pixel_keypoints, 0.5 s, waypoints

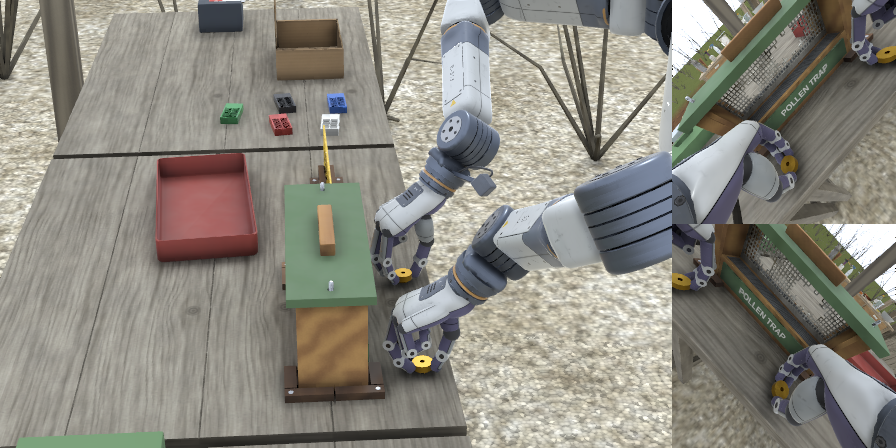R 102 72 1692, 1 89 45, -95 15 -27, 19, tips 14 29 124, 24 64 125, 6 63 126, -10 43 56, -22 41 51. L 115 181 1478, 1 89 45, 98 8 -19, 18, tips 15 -30 124, 25 -64 126, 7 -62 125, -10 -43 56, -22 -42 51. Base. Camera 850, -1 -89 -45

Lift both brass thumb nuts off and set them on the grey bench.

R567465500574569499559573502t501509498i499495499m500496499r500500500l501500501 L587586500593705501576702499t501488496i498509497m500504498r500501500l500500500 B500500500
